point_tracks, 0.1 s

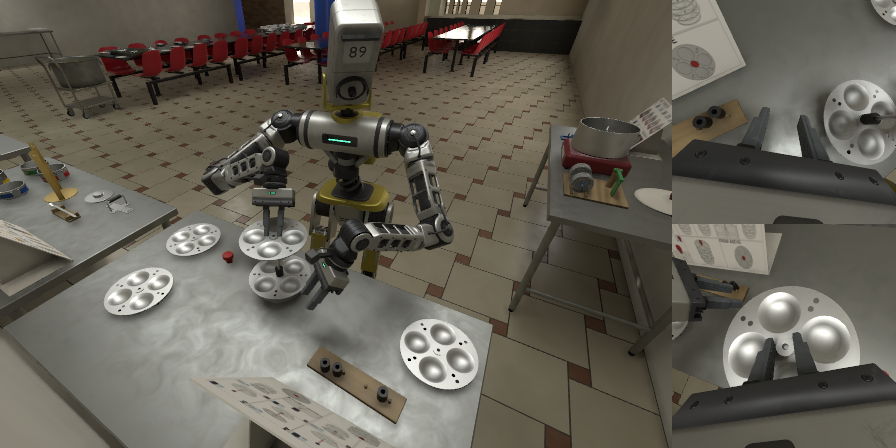R -175 23 857, -3 100 -4, -100 -2 4, 25. L -68 186 777, -55 77 34, -33 -56 76, 40. Base. Camera 740, -1 -80 -60
0: (273.5, 188.4, 0.862)
1: (280.1, 231.4, 0.856)
2: (264.1, 231.0, 0.858)
10: (334.0, 262.3, 0.737)
11: (305.1, 288.1, 0.800)
12: (311.3, 305.8, 0.755)
base: (0.000, 0.000, 0.000)

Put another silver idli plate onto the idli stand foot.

0: (273.9, 190.9, 0.867)
1: (276.1, 233.6, 0.862)
2: (268.9, 233.4, 0.863)
10: (334.0, 262.2, 0.737)
11: (305.1, 288.1, 0.800)
12: (311.3, 305.8, 0.755)
